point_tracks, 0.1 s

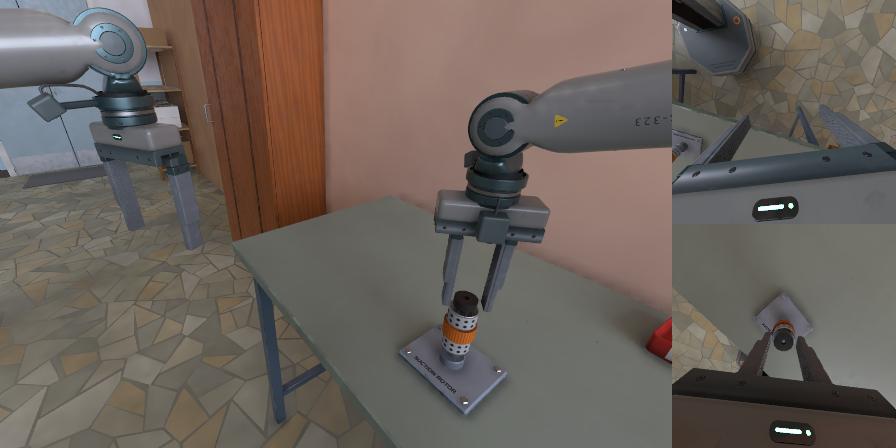R 201 114 477, 0 89 45, 97 10 -21, 47. L -279 10 498, 0 89 45, -90 -20 40, 128. Camera 1329, 0 -89 -45
0: (482.4, 228.0, 0.423)
1: (442.9, 293.7, 0.484)
2: (489.3, 300.4, 0.470)
10: (140.4, 155.5, 0.444)
11: (132.4, 220.5, 0.527)
12: (194.6, 239.7, 0.468)

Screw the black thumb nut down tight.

0: (482.1, 228.2, 0.422)
1: (449.2, 303.9, 0.463)
2: (481.2, 290.9, 0.490)
10: (140.3, 155.6, 0.443)
11: (132.2, 220.6, 0.527)
12: (194.5, 239.8, 0.468)
